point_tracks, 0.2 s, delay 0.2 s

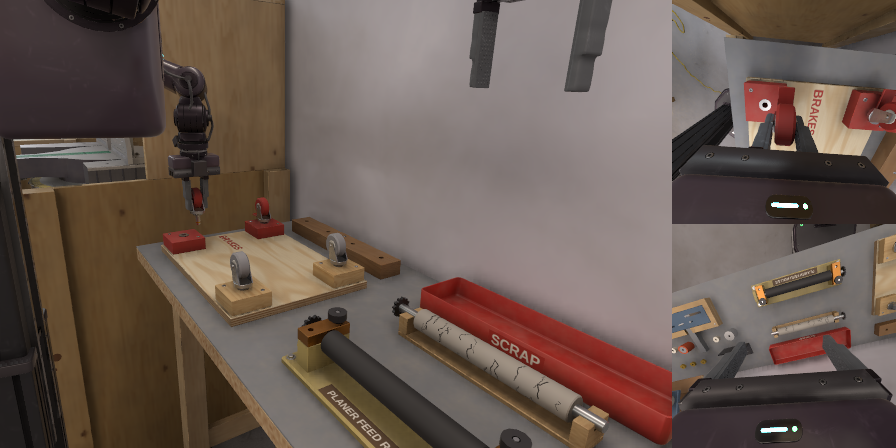R 181 -141 440, -3 95 30, -42 -29 86, 110. L -344 -49 1131, -4 95 30, 82 -14 56, 28. Base. Camera 1285, 3 -95 -30
0: (544.4, -66.9, 0.404)
1: (583.0, 76.4, 0.384)
2: (476.5, 75.3, 0.496)
10: (192.8, 154.5, 1.095)
11: (205.0, 201.8, 1.144)
12: (186.0, 204.2, 1.118)
base: (0.000, 0.000, 0.000)

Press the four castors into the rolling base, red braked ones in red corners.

0: (544.8, -66.8, 0.404)
1: (583.2, 76.6, 0.384)
2: (476.7, 75.3, 0.496)
10: (184.4, 156.8, 1.086)
11: (191.6, 205.1, 1.128)
12: (183.3, 206.1, 1.116)
